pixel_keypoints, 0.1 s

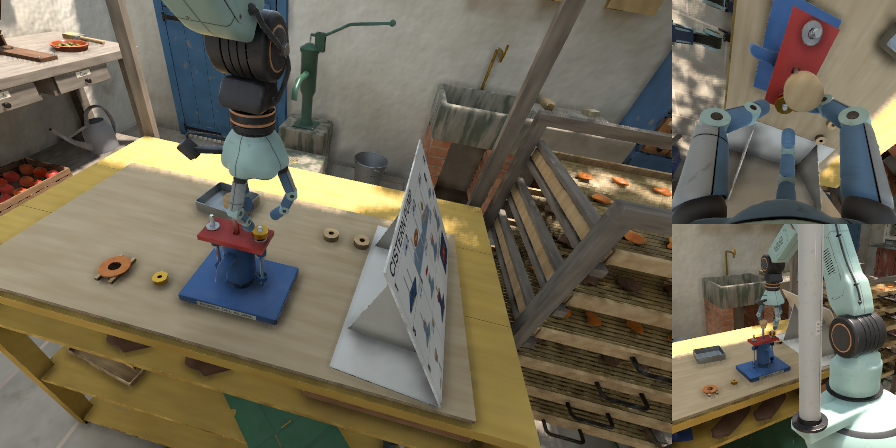R -129 -16 521, -11 77 63, 38 -55 74, 41, tips 0 -27 146, 29 14 147, -20 18 146. Base. Camera 547, 11 -77 -63

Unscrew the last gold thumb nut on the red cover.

R419385502411500498433469505t500499500i497501500m496496501 B500500500
